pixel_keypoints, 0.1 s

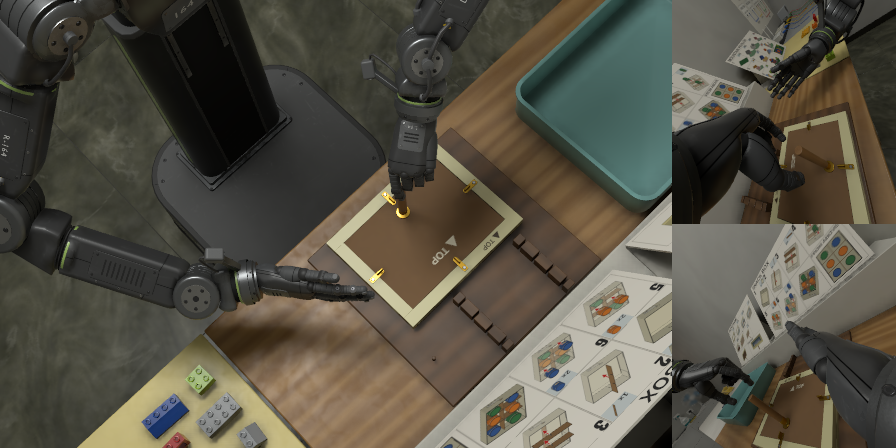R -6 30 1387, 69 -70 17, 71 63 -30, 25, tips 47 87 63, 22 121 81, 3 128 86, -15 122 81, -33 103 72. L 101 -69 1406, 12 39 91, 24 -90 36, 31, tips 12 -9 104, 13 -70 105, 5 -37 60, -8 -34 53, -18 -34 48. Base. Camera 1457, -10 -34 -94

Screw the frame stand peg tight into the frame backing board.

R436620500483513500507546500t500500500i500500500m500500500r500501499l500500500 L582333511589367511584418511t500501500i500499500m500500502r500500502l501500501 B500500500
